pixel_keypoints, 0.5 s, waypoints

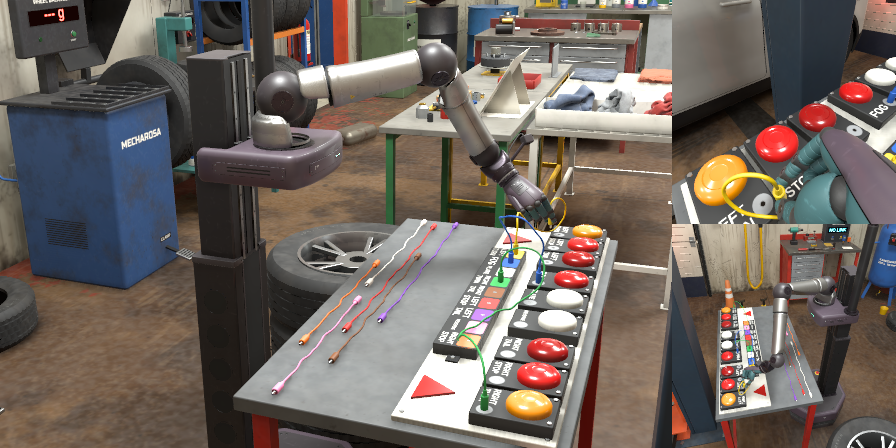R 543 -16 2084, 61 67 41, 22 35 -91, 0, tips 7 37 123, 17 56 126, 6 45 62, -10 43 56, -22 42 51. Base. Camera 764, -2 -94 -33

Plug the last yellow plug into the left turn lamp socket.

R687445501710491501713496501t508512497i501486495m500500501r500500500l500500499 B500500500
